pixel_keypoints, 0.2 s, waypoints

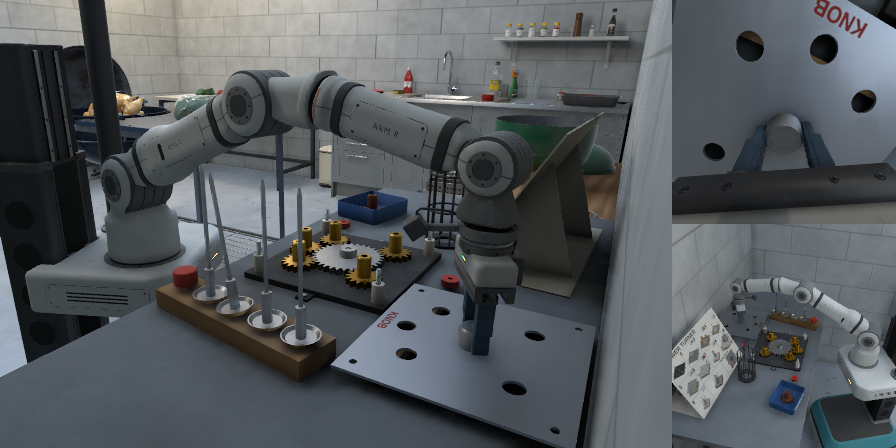R 179 143 642, -1 95 32, 1 -32 95, 39. Base. Camera 356, 1 -95 -31

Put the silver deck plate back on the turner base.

R648528497643673505632644490
